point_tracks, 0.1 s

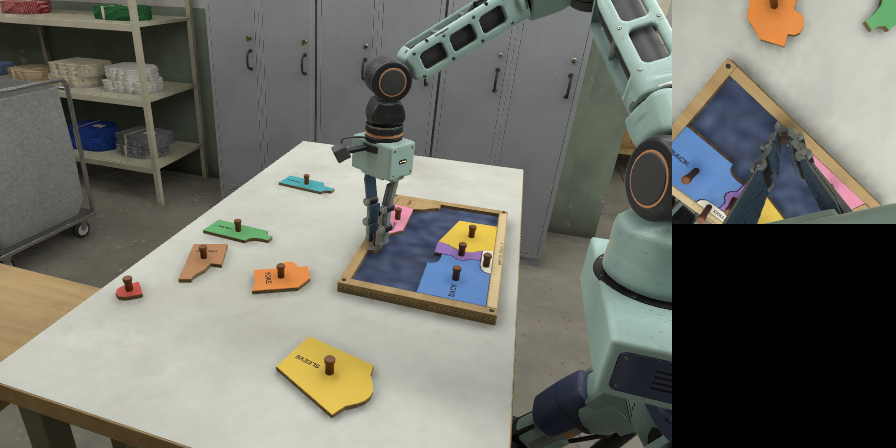R 77 16 944, -2 90 44, -65 -35 68, 13. Base. Camera 1335, 2 -89 -45
0: (380.3, 170.8, 0.890)
1: (382.5, 234.8, 0.933)
2: (370.1, 228.4, 0.955)
base: (0.000, 0.000, 0.000)

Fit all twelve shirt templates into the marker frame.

0: (380.4, 170.9, 0.890)
1: (386.3, 236.7, 0.926)
2: (366.6, 226.5, 0.961)
